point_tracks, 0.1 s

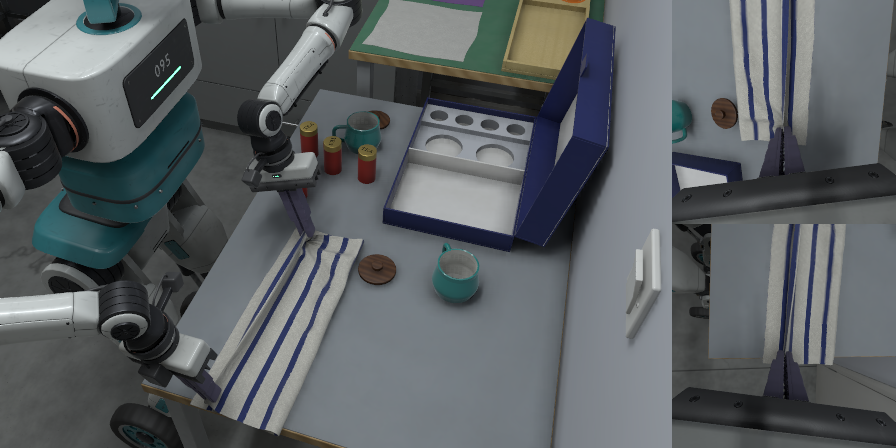R -200 265 1008, 27 60 75, 89 15 -44, 3. L -58 10 1250, 28 74 61, -93 6 36, 3. Base. Camera 945, -1 -69 -72
0: (173.4, 357.0, 0.917)
1: (202.8, 388.4, 1.013)
2: (214.5, 392.2, 1.003)
10: (285.4, 180.5, 1.177)
11: (300.1, 228.6, 1.254)
12: (310.9, 228.0, 1.246)
base: (0.000, 0.000, 0.000)

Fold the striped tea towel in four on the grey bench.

0: (169.4, 360.5, 0.924)
1: (196.9, 390.8, 1.021)
2: (209.4, 395.2, 1.010)
10: (281.7, 183.4, 1.187)
11: (297.7, 230.6, 1.264)
12: (306.9, 230.0, 1.256)
